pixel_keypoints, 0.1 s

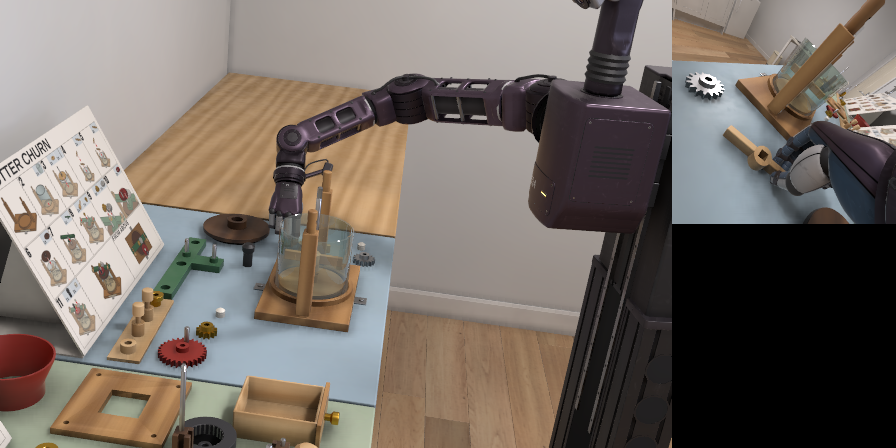R -91 36 1711, -10 94 33, 3 33 -94, 4, tips 12 31 105, 20 47 106, 6 47 106, -8 34 54, -18 33 49. Base. Camera 710, 10 -92 -38

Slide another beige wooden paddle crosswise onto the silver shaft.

R459435498454518496454522500t502512496i499493497m499493497r500500498l500500498 B500500500
